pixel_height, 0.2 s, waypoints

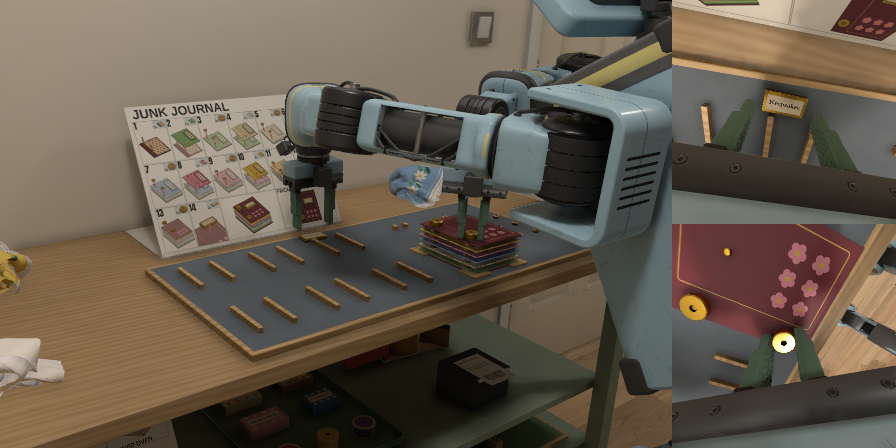R 255 428 1247, 0 100 0, 95 0 -31, 24. L -34 460 1391, 1 100 -2, 84 0 54, 62. Base. Camera 514, 1 32 95, 100 -3 0

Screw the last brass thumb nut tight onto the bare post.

R470231085500553500476 L312218054
